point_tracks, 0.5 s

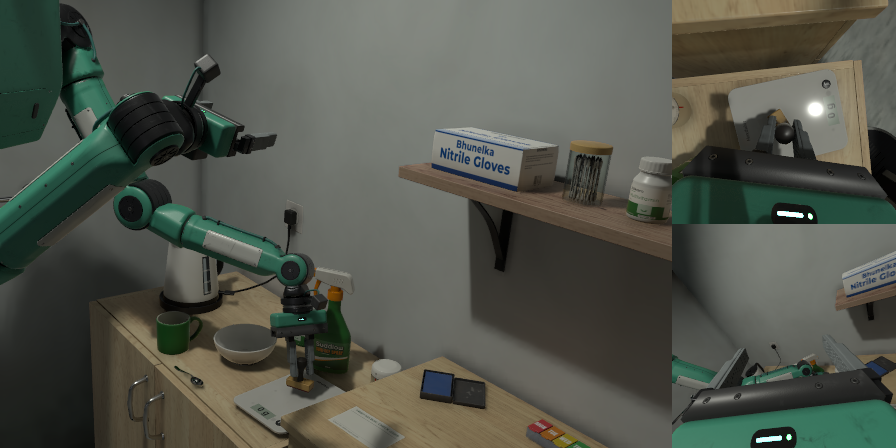R -151 -152 1023, 40 -17 90, 85 44 -29, 110. L -71 303 1404, 7 100 -5, -92 4 -38, 24. Camera 779, 7 -95 -29
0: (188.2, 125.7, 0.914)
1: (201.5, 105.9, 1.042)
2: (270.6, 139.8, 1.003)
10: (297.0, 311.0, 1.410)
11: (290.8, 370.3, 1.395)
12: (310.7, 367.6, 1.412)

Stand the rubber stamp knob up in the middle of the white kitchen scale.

0: (188.0, 125.6, 0.914)
1: (201.3, 105.9, 1.042)
2: (270.5, 139.7, 1.003)
10: (296.9, 317.3, 1.414)
11: (296.2, 375.6, 1.405)
12: (305.3, 374.3, 1.412)
